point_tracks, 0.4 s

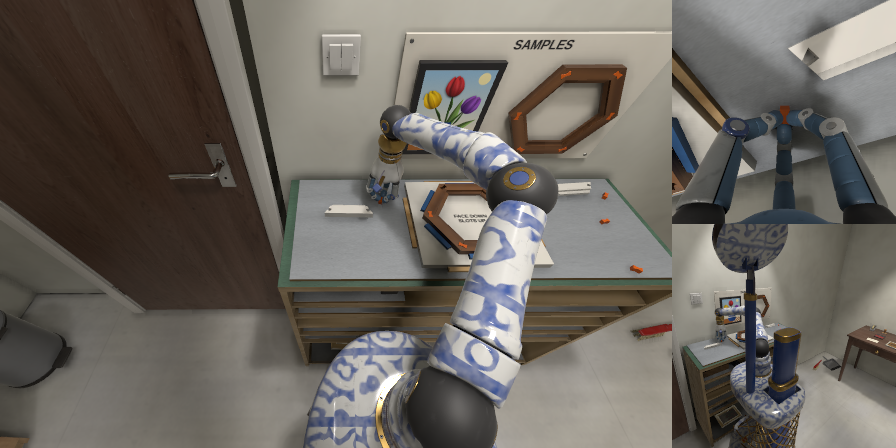R 140 -82 872, 0 62 78, -59 -63 50, 5, tips 0 -10 147, 10 6 146, -8 5 146. Base. Head 0 52. Camera 662, 0 -62 -78
0: (387.1, 164.7, 0.778)
1: (384.2, 198.2, 0.865)
2: (378.7, 193.4, 0.878)
3: (0.000, -0.010, 0.147)
4: (0.010, 0.006, 0.146)
5: (-0.008, 0.005, 0.146)
base: (0.000, 0.000, 0.000)
head: (-0.001, 0.900)

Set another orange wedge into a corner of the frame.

0: (387.8, 160.8, 0.767)
1: (384.3, 194.6, 0.856)
2: (379.8, 190.7, 0.866)
3: (0.000, -0.003, 0.144)
4: (0.002, 0.001, 0.142)
5: (-0.003, 0.002, 0.143)
head: (-0.003, 0.900)
